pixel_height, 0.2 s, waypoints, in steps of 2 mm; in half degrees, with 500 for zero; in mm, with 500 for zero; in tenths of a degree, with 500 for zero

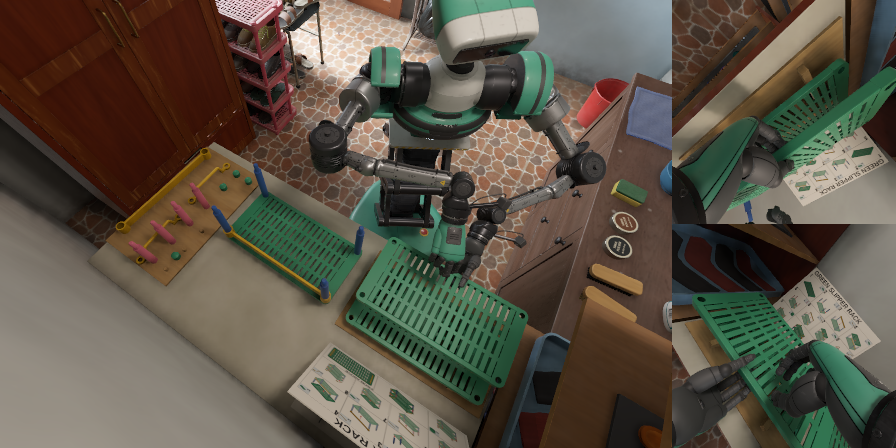R 291 804 305, 1 100 -4, -13 -3 -99, 22, tips 15 28 124, 24 65 125, 7 65 125, -10 40 66, -21 39 59. L 344 865 262, -52 -25 -82, 13 -97 21, 0, tips 17 -39 123, 21 -52 123, 4 -53 124, -12 -52 120, -27 -56 109. Base. Camera 1820, 1 89 46, 100 -1 0

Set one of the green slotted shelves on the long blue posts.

R398250517500485500500t500500500i500499500m500499500r500500500l499500499 L459283478500500501500t505454467i498521489m501515491r500502499l500501500 B499500500
